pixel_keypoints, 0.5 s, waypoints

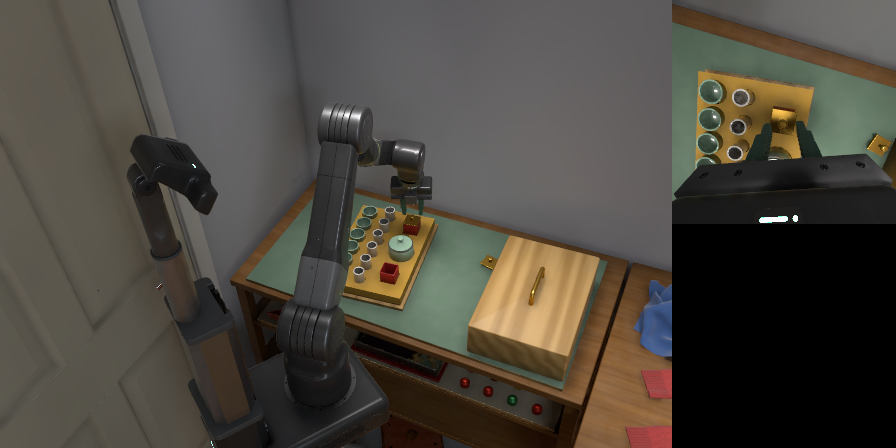R 216 -40 1999, 11 61 78, 99 2 -16, 35. Base. Camera 1445, -9 -74 -66

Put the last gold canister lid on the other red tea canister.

R599435480588483476608477482 B500500500
